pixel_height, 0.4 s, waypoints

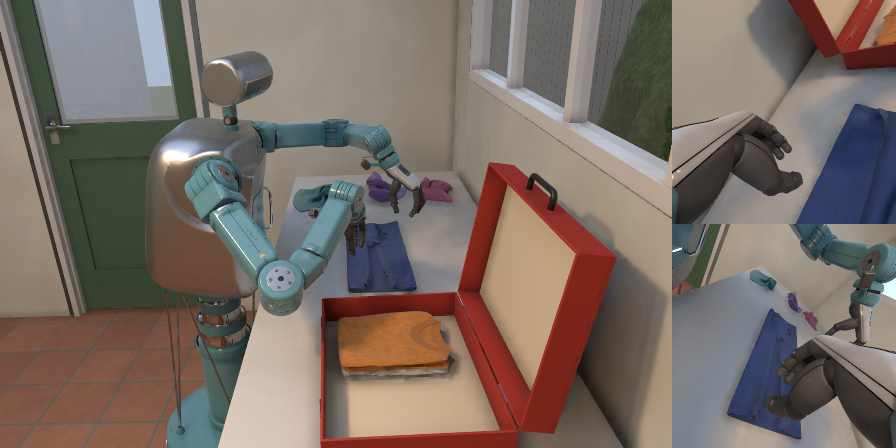R 23 616 1336, 2 100 8, 27 -8 96, 31, tips 15 24 124, 21 70 126, 4 70 125. L 174 590 1516, -8 100 3, -92 -9 37, 31, tips 15 -24 125, 21 -70 126, 4 -70 125. Base. Camera 749, -2 38 92, 100 5 0

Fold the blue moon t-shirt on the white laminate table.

R355258094500500500502t500499500i500502500m500502500 L409234116500554500502t500501500i500499500m500499500 B500500500
